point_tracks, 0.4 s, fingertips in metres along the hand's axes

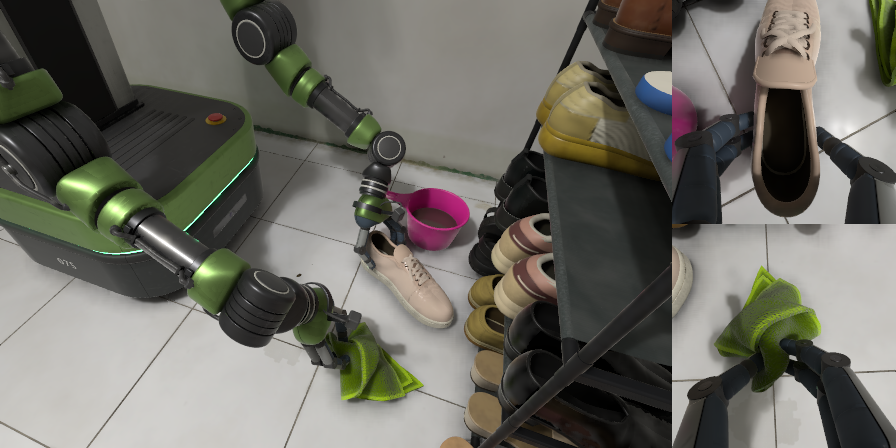R 5 226 618, 36 76 54, -31 65 -69, 8, tips 0 -23 144, 12 3 146, -12 0 146. L 110 72 821, 26 89 38, -78 42 -46, 57, tips 0 38 144, 12 -36 146, -12 -36 146. Camera 673, 2 -72 -70
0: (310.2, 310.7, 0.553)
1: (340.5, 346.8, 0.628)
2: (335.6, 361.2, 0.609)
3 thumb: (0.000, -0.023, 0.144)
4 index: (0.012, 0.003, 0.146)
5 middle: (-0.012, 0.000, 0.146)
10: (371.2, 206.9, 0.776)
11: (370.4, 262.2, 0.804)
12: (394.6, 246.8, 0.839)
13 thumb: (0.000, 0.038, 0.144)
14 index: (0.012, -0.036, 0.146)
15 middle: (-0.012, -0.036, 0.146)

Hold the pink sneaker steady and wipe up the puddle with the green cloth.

0: (334.6, 329.0, 0.584)
1: (361.6, 366.6, 0.650)
2: (357.3, 376.8, 0.636)
3 thumb: (0.000, 0.004, 0.132)
4 index: (0.012, -0.018, 0.134)
5 middle: (-0.012, -0.020, 0.133)
10: (371.3, 206.9, 0.776)
11: (372.9, 260.7, 0.807)
12: (392.5, 248.2, 0.835)
13 thumb: (0.000, 0.009, 0.137)
14 index: (0.012, -0.013, 0.141)
15 middle: (-0.012, -0.012, 0.141)
